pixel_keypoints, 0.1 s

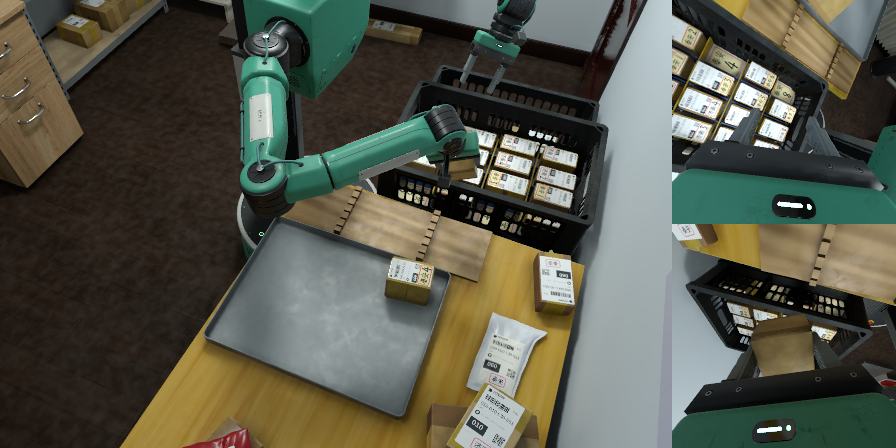R 289 -145 1267, 35 23 91, -94 10 33, 73. L 373 -370 1415, -34 82 46, -94 -30 -16, 69. Base. Camera 1916, 0 -61 -79

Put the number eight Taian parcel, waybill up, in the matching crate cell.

R622355515648368515614390512 L671214483633274471661290487 B500500500
